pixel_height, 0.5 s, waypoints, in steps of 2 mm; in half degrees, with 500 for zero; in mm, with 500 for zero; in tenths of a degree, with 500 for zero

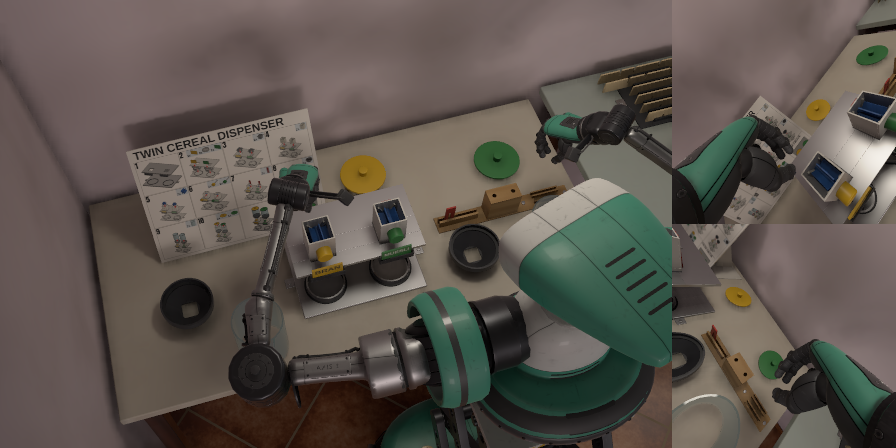R 447 1460 1024, 0 100 -1, -66 1 75, 12, tips 15 33 125, 24 61 125, 7 60 125, -10 40 66, -21 39 59. L -87 1402 874, 0 100 1, -10 1 -99, 13, tips 15 -33 124, 24 -61 126, 6 -61 125, -10 -40 66, -21 -39 59. Base. Camera 2464, -2 86 50, 100 2 0

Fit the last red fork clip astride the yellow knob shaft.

R549154502500500500501t500500500i500501500m500500500r500500500l500500500 L394185510510475500499t500500500i500500500r500500500l500500500
